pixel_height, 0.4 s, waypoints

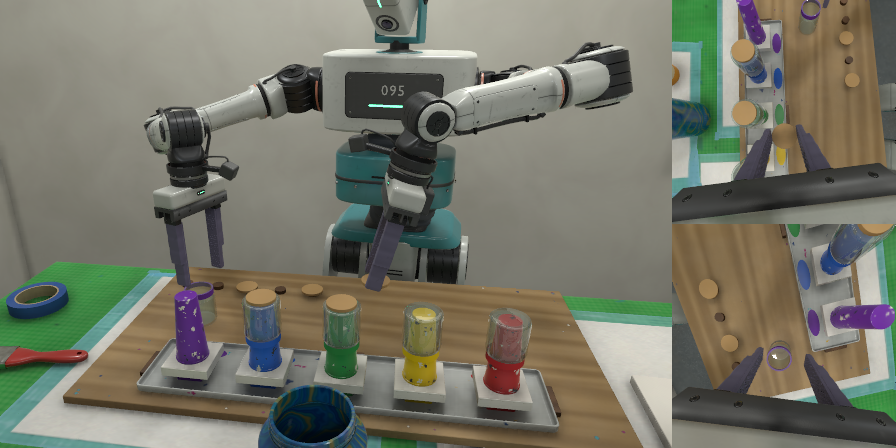R -249 428 847, 3 100 -2, -51 -1 -86, 75. L 61 376 729, -26 96 2, 4 -1 100, 44. Base. Camera 562, 0 37 93, 100 0 0

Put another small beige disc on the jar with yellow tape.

R197275111502497503500 L418284208499493499497 B500500500
